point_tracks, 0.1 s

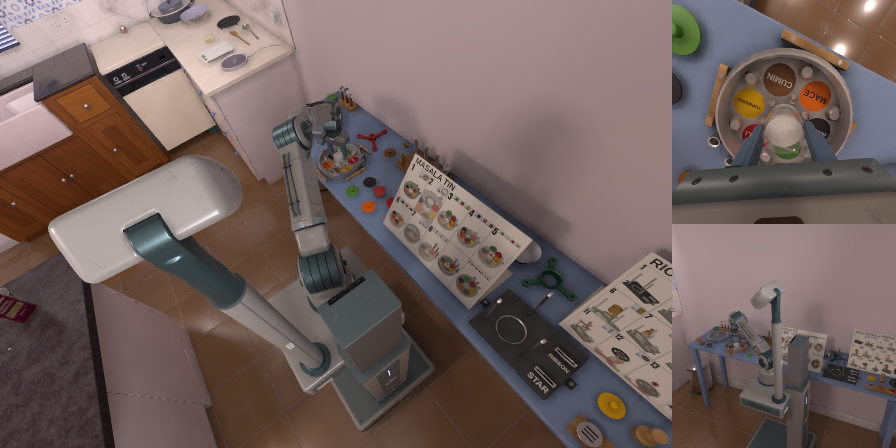R 12 -307 1345, 17 55 82, -88 -30 38, 52. Base. Camera 993, -18 -55 -82
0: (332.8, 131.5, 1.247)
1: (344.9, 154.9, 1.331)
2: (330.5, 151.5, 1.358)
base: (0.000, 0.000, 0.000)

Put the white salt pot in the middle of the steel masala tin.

0: (333.5, 134.6, 1.260)
1: (344.3, 157.3, 1.346)
2: (332.2, 154.4, 1.370)
base: (0.000, 0.000, 0.001)
